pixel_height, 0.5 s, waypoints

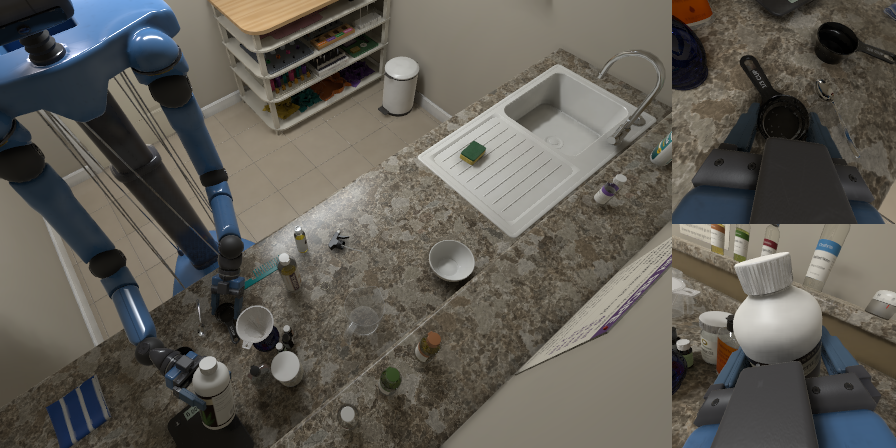R -363 1048 136, 90 -2 -44, -40 -48 -79, 89. L -414 1190 388, -15 64 -75, -98 0 20, 67. Base. Camera 1215, -4 86 52, 100 4 0

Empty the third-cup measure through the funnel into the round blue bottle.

R213388169499500500495 L225311025500500500521 B500500500
